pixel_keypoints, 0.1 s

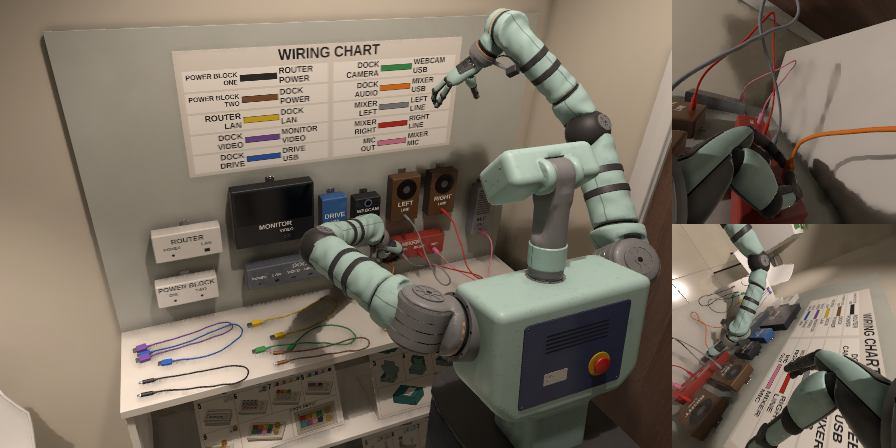R 298 -308 1220, 12 50 86, -98 19 3, 81, tips 13 -10 103, 18 89 104, 3 90 105. L 158 115 1504, -13 61 78, -95 15 -28, 3, tips 16 -28 91, 15 -48 92, 5 -38 52. Base. Camera 921, 1 -88 -48

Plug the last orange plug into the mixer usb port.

R623257501638307501599319501t500500500i500500500 L558518504547555504552553502t501486493i503513492m500500500
